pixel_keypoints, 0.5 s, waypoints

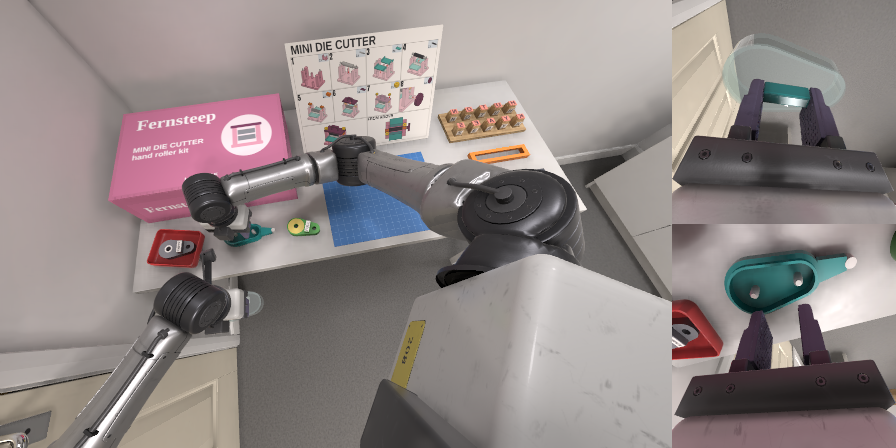R -251 15 645, -1 38 93, 100 1 1, 30. L -225 187 551, 0 38 93, 99 -11 4, 39. Base. Camera 676, 0 -38 -92

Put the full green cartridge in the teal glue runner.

R464463542460493536479497532 L372619500402625498393626501 B500500500
